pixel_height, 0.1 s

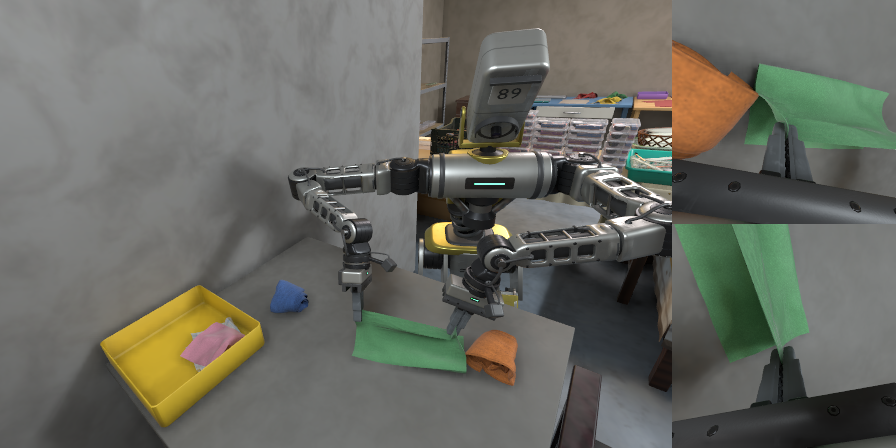R 7 569 612, -5 92 -40, -28 -39 -87, 2. L 218 569 548, -32 95 0, -91 -31 28, 2. Base. Camera 637, -4 45 89, 100 8 0

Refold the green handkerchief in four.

R358315058496500501502 L453329058499501500502 B500500500
